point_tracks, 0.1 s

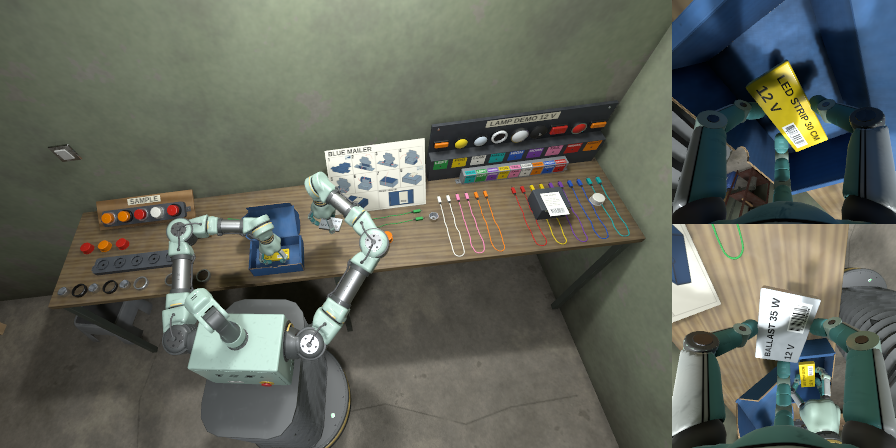R -37 -4 1460, 10 54 83, -56 72 -40, 61, tips 0 -40 146, 35 19 146, -31 18 146. L -253 138 1553, 9 55 83, -7 -83 56, 52, tips 0 40 146, 24 -18 145, -25 -18 145. Base. Camera 2238, -10 -54 -83
0: (321.6, 204.4, 1.360)
1: (331.5, 214.7, 1.477)
2: (319.7, 229.5, 1.444)
3: (0.000, -0.040, 0.146)
4: (0.035, 0.019, 0.146)
5: (-0.031, 0.018, 0.146)
10: (267.8, 241.4, 1.453)
11: (275.0, 248.6, 1.573)
12: (274.6, 263.5, 1.533)
13: (0.000, 0.040, 0.146)
14: (0.024, -0.018, 0.145)
15: (-0.025, -0.018, 0.145)
base: (0.000, 0.000, 0.000)

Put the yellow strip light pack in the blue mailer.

0: (319.6, 212.6, 1.365)
1: (326.9, 223.1, 1.480)
2: (320.4, 236.5, 1.449)
3: (0.001, -0.030, 0.144)
4: (0.026, 0.009, 0.143)
5: (-0.030, 0.017, 0.146)
10: (269.2, 244.7, 1.473)
11: (276.3, 252.8, 1.589)
12: (276.1, 264.7, 1.557)
13: (0.000, 0.027, 0.143)
14: (0.019, -0.011, 0.143)
15: (-0.019, -0.011, 0.143)
